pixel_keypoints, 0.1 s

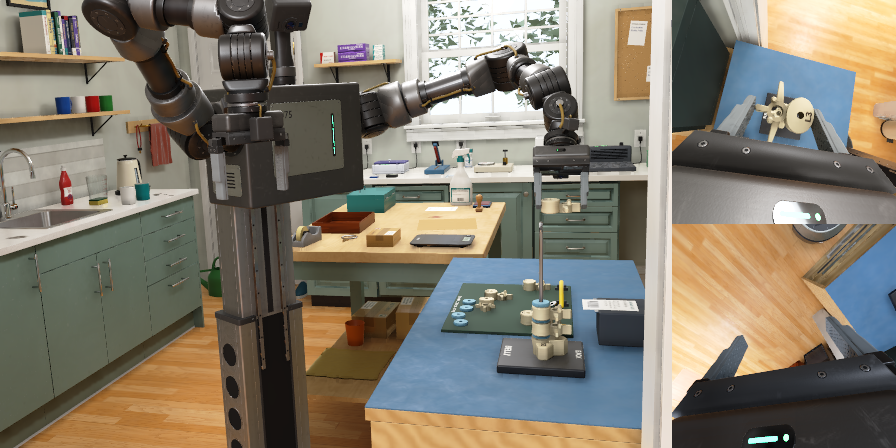R -135 -60 1186, 5 98 18, 74 -16 65, 110. L 454 -45 1466, -12 90 -41, -96 0 29, 76. Base. Camera 577, -5 -98 -18

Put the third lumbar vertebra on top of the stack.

R412333500 L713396495691473493735472495 B500500500
